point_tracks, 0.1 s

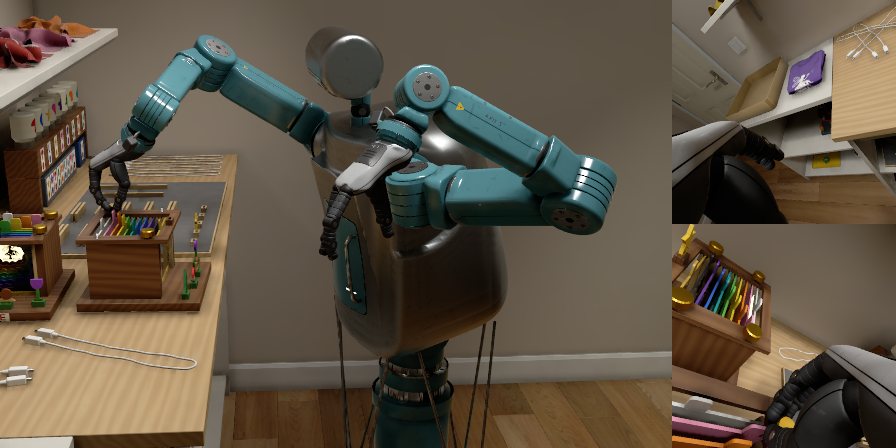R -435 -36 1750, -1 96 29, -91 -12 39, 7, tips 15 36 122, 22 52 122, 6 64 126. L 32 21 1261, 0 95 30, 73 -20 65, 96, tips 15 12 123, 21 -106 124, 4 -106 125. Base. Camera 638, 1 -96 -30
0: (106.1, 143.5, 1.715)
1: (116.2, 205.2, 1.744)
2: (104.6, 203.6, 1.755)
3: (0.015, 0.036, 0.122)
4: (0.022, 0.052, 0.122)
5: (0.006, 0.064, 0.126)
10: (358.6, 153.8, 1.225)
11: (386.3, 229.2, 1.299)
12: (327.1, 246.9, 1.223)
13: (0.015, 0.012, 0.123)
14: (0.021, -0.106, 0.124)
15: (0.004, -0.106, 0.125)
base: (0.000, 0.000, 0.000)

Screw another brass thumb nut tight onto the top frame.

0: (107.2, 143.3, 1.717)
1: (117.2, 204.6, 1.748)
2: (105.7, 203.4, 1.756)
3: (0.019, 0.037, 0.122)
4: (0.022, 0.053, 0.122)
5: (0.005, 0.064, 0.125)
10: (358.9, 153.3, 1.226)
11: (386.6, 228.8, 1.300)
12: (327.4, 246.4, 1.224)
